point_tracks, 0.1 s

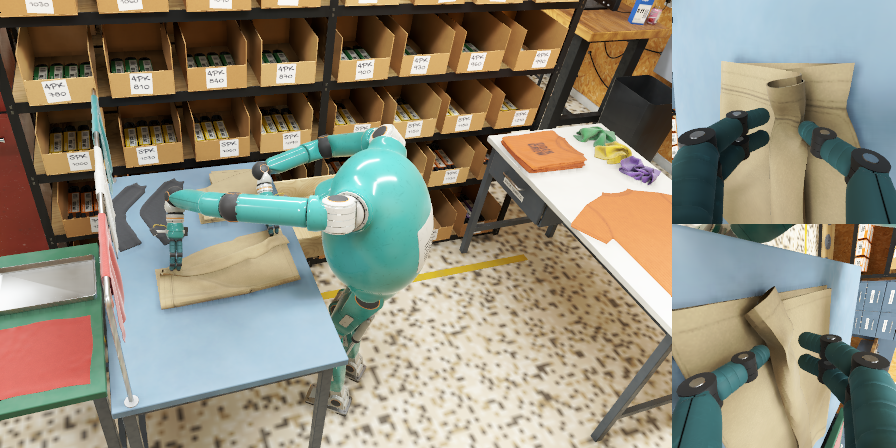R -237 26 2132, 20 97 -16, 28 -21 -94, 26, tips 0 -22 146, 12 21 147, -12 21 147. L -551 142 1958, -2 100 3, -37 -3 93, 26, tips 0 22 146, 12 -21 146, -12 -21 147. Base. Camera 2279, 10 -75 -65
0: (265.6, 199.1, 2.151)
1: (270.3, 231.3, 2.153)
2: (272.4, 228.9, 2.110)
3: (0.000, -0.022, 0.146)
4: (0.012, 0.021, 0.147)
5: (-0.012, 0.021, 0.147)
10: (174.1, 229.4, 1.955)
11: (172.9, 263.8, 1.979)
12: (174.3, 265.2, 1.936)
13: (0.000, 0.022, 0.146)
14: (0.012, -0.021, 0.146)
15: (-0.012, -0.021, 0.147)
base: (0.000, 0.000, 0.000)

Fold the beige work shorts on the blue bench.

0: (264.5, 196.6, 2.157)
1: (269.1, 228.7, 2.164)
2: (271.2, 226.7, 2.120)
10: (174.4, 226.8, 1.960)
11: (172.3, 260.9, 1.986)
12: (173.8, 262.5, 1.944)
14: (0.012, -0.021, 0.147)
